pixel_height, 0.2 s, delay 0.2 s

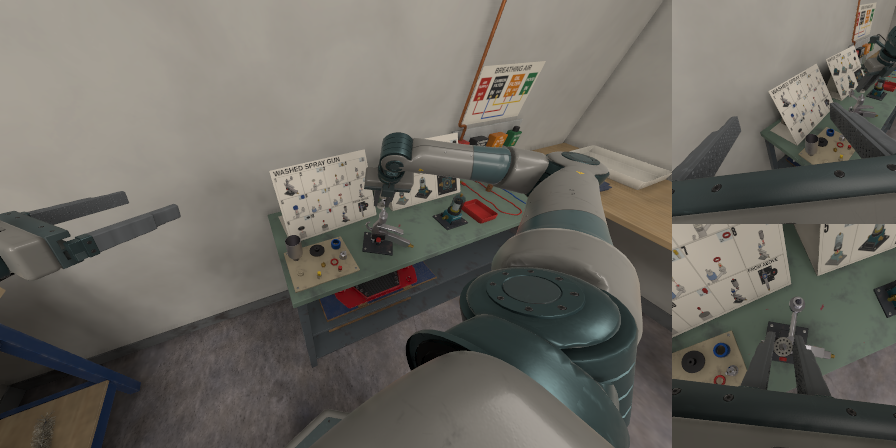R 155 465 605, 6 90 44, 99 0 -14, 26. L -346 251 317, 36 28 89, 93 -6 -36, 128. Camera 687, 0 68 73, 100 0 0

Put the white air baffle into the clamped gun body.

R385203207500501500494 L142205435500500500500
